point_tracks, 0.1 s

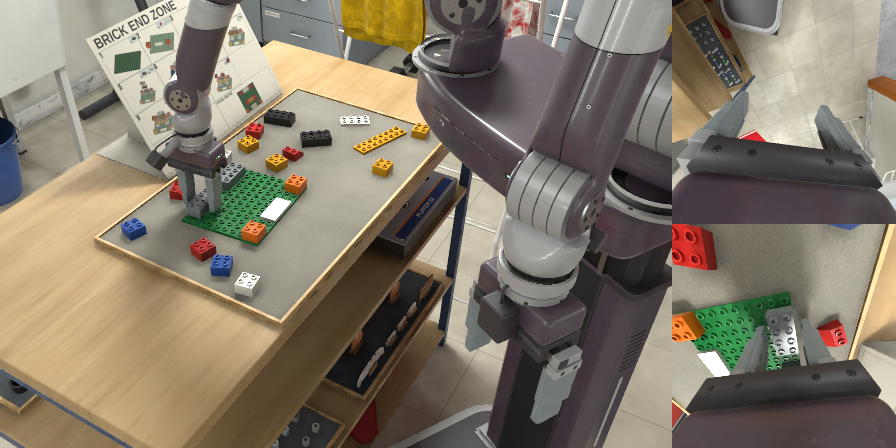R -247 -46 1331, -1 78 62, -91 -27 33, 46. L 178 150 733, -1 78 63, 49 55 -68, 94. Base. Camera 832, 1 -78 -62
0: (193.6, 142.7, 1.257)
1: (216.4, 202.8, 1.320)
2: (186.1, 193.6, 1.342)
10: (531.2, 284.2, 0.658)
11: (548.6, 410.5, 0.694)
12: (475.1, 333.4, 0.772)
base: (0.000, 0.000, 0.000)

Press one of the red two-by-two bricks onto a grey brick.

0: (192.7, 136.2, 1.246)
1: (215.9, 196.9, 1.310)
2: (185.0, 188.1, 1.331)
10: (531.6, 284.3, 0.658)
11: (548.9, 410.7, 0.694)
12: (475.4, 333.5, 0.772)
